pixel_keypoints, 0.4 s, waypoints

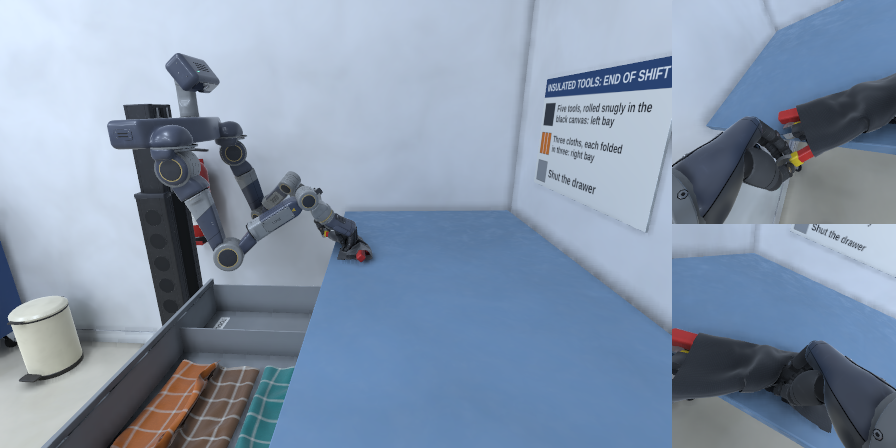R 36 71 1251, 7 81 58, 100 -5 -5, 0, tips 15 39 126, 20 53 126, 4 52 125, -12 46 121, -27 49 109. L -43 28 1411, 13 98 16, -85 19 -49, 4, tips 15 -36 124, 21 -56 125, 4 -53 125, -13 -50 122, -27 -52 110. Base. Camera 1282, -4 -95 -30

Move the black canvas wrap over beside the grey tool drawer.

R508489493507530496513529496t503525490i499485494m501495498r500502501l500500500 L487460493490506498492505494t502488496i499508497m500503499r500502500l500502500 B500500500
